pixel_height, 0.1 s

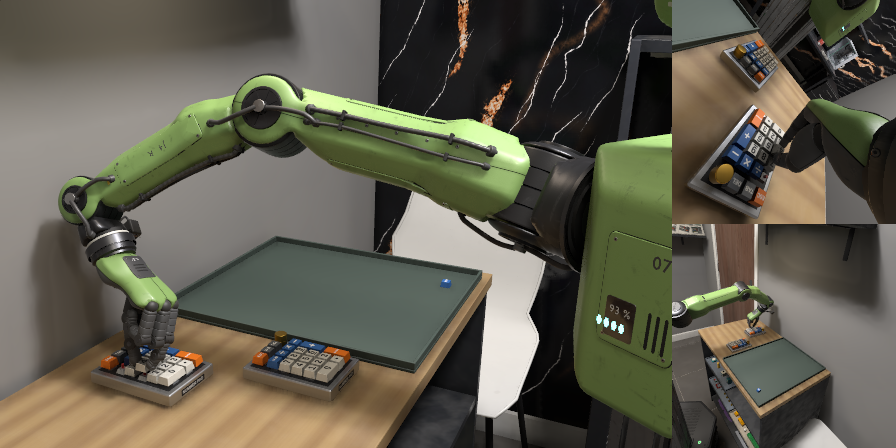R -252 449 807, -11 96 -25, 90 -1 -45, 3, tips 15 34 124, 16 60 125, 7 44 66, -10 42 59. Base. Camera 500, 0 31 95, 100 -1 0

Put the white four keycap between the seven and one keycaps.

R143357051500500500497t501504498i501496498m500500500r500500500 B500500500
